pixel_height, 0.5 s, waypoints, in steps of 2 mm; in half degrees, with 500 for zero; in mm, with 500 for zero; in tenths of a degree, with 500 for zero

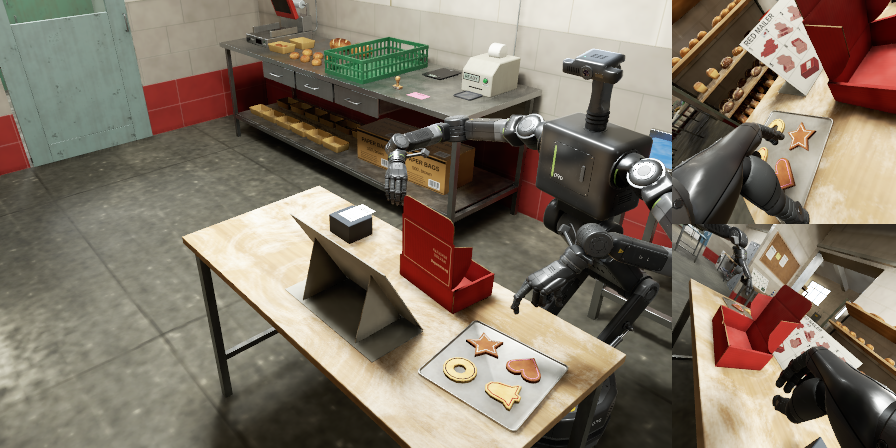R 194 905 1702, -4 90 -43, -8 -43 -90, 10, tips 15 34 124, 21 59 125, 4 59 125, -12 60 121, -27 62 110. L 488 919 1133, -2 100 -1, 99 2 14, 96, tips 15 12 123, 23 -106 124, 6 -106 125, -10 -40 66, -22 -39 60. Base. Camera 1879, -2 50 86, 100 4 0

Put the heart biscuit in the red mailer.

R400200487500500500499t500500499i500500499m500500500r500500500l500500500 L536305479500500500500t500500500i500500500m500500500r500500500l500500500 B529615428
